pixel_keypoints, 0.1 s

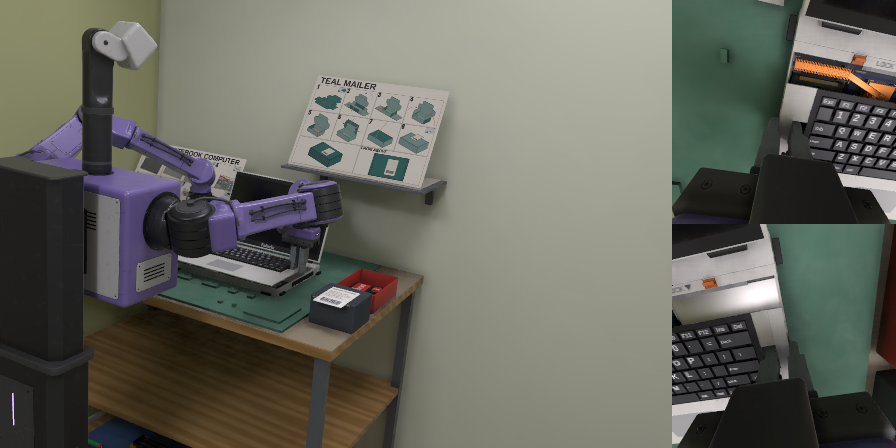R -106 122 1876, -10 96 26, 90 20 -39, 14. L -415 52 2012, -9 96 26, 90 20 -40, 14. Base. Camera 1486, 10 -96 -26

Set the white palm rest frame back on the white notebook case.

R468502508461561506468563509 L368467507368524508363523505 B500500500
